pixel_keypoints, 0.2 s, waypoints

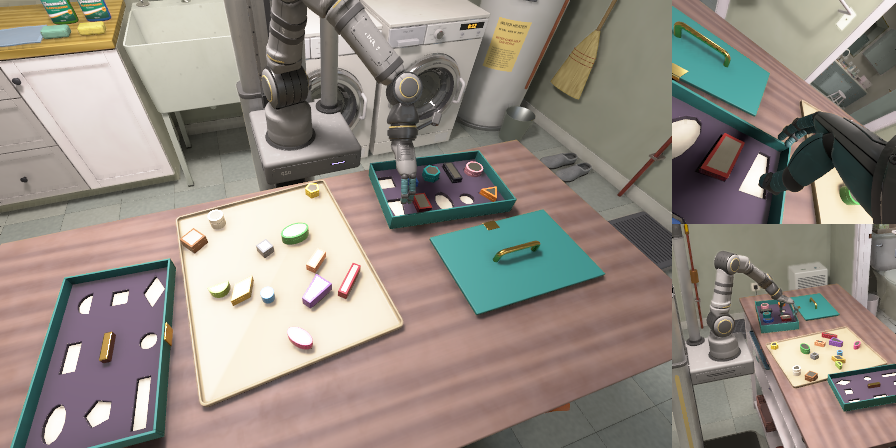R 161 -79 775, 7 64 76, -7 77 -64, 50, tips 13 8 104, 20 70 105, 5 71 105. Base. Camera 1478, 2 -65 -76

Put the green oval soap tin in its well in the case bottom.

R529408449529453460533490451t499499500i500500500m500500500 B500501500
